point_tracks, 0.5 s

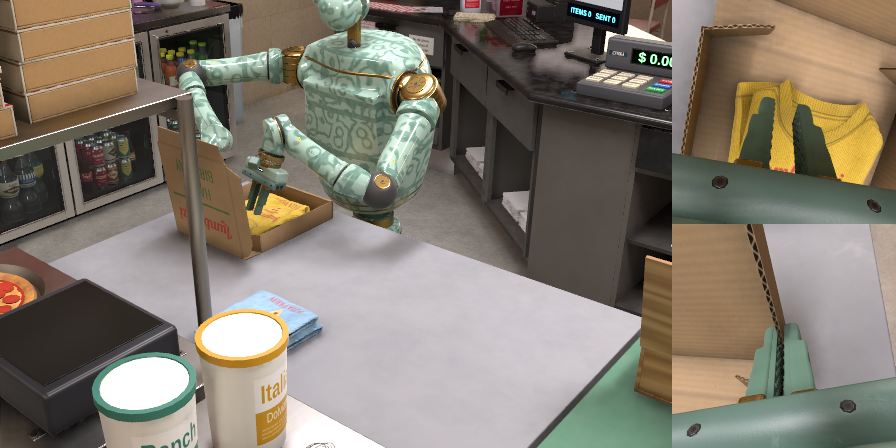R -410 -72 2172, -40 77 -49, -89 -20 40, 4. L -209 -41 2115, -32 90 28, -76 -42 49, 17. Base. Camera 1810, -1 -90 -43
0: (200.6, 162.0, 2.232)
1: (182.4, 196.5, 2.168)
2: (175.1, 194.8, 2.177)
10: (267.2, 163.6, 2.081)
11: (248.3, 204.0, 2.124)
12: (258.5, 210.0, 2.106)
base: (0.000, 0.000, 0.000)

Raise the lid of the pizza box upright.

0: (200.6, 162.1, 2.232)
1: (182.8, 196.7, 2.167)
2: (174.6, 194.8, 2.178)
10: (255.8, 178.2, 2.118)
11: (232.8, 216.4, 2.151)
12: (239.5, 221.2, 2.140)
